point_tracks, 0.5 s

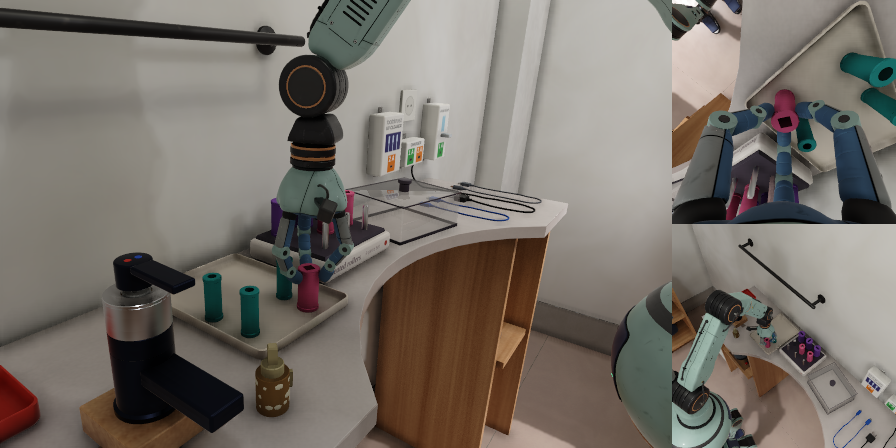R -37 64 673, -4 94 33, -96 -13 24, 28, tips 0 -21 147, 20 12 147, -18 10 147. Base. Camera 350, 4 -94 -33
0: (311.0, 186.4, 0.634)
1: (324.7, 270.7, 0.668)
2: (292.9, 265.6, 0.679)
3: (0.000, -0.021, 0.147)
4: (0.020, 0.012, 0.147)
5: (-0.018, 0.010, 0.147)
base: (0.000, 0.000, 0.000)

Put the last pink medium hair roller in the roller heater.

0: (312.4, 133.6, 0.659)
1: (320.7, 216.9, 0.693)
2: (301.1, 213.9, 0.703)
3: (0.000, -0.008, 0.140)
4: (0.004, 0.002, 0.138)
5: (-0.001, 0.000, 0.137)
